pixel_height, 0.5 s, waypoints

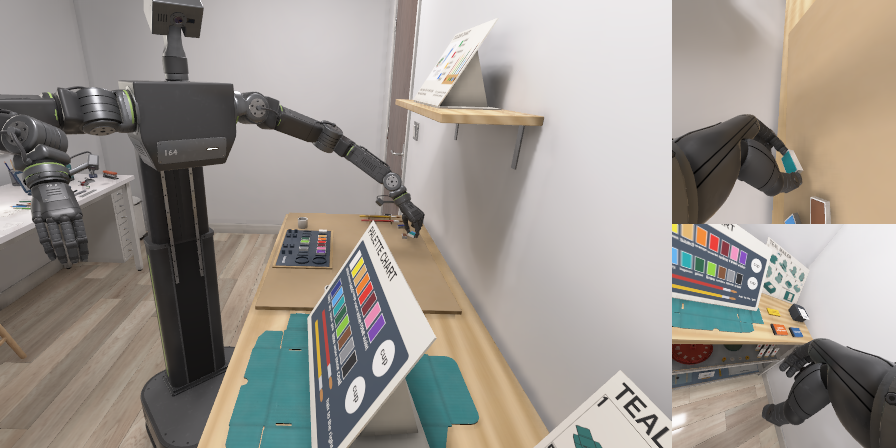R -441 285 590, 0 100 0, 66 0 -75, 47, tips 13 9 104, 18 69 105, 3 69 105, -11 69 102, -23 71 92. L 295 513 1265, 20 97 16, -56 -2 83, 16, tips 13 -19 105, 13 -56 106, 6 -37 54, -8 -34 49, -18 -34 44. Base. Camera 563, 1 36 93, 100 -3 0

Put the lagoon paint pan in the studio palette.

R076249278500500500499t500500500m500500500r500501500l500500500 L394226074498586500485t501486496i502514496m500500499r500499499l500500499 B500500500
